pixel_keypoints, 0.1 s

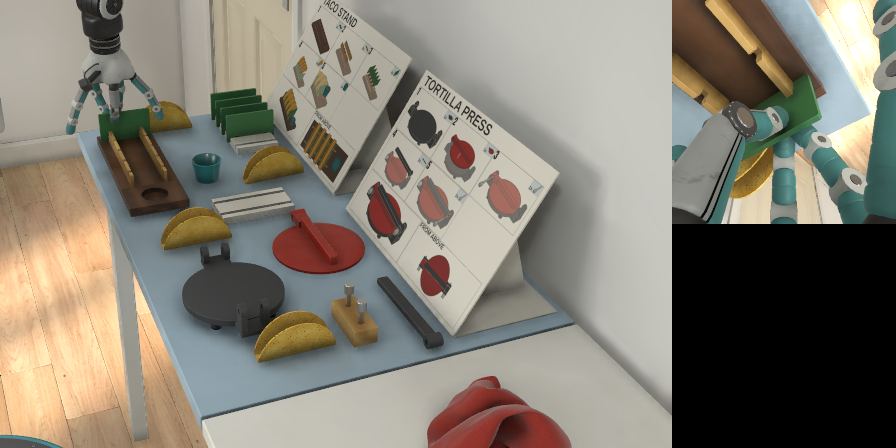R -457 -224 1986, -4 81 59, -38 -55 74, 4, tips 0 -8 146, 91 -30 145, 6 9 149, -7 9 148, -89 -29 145. Base. Camera 921, 3 -86 -51

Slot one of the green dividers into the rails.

R272257500279339501277333499t500500500i500500500m500500499r501500500l500500500 B500500500
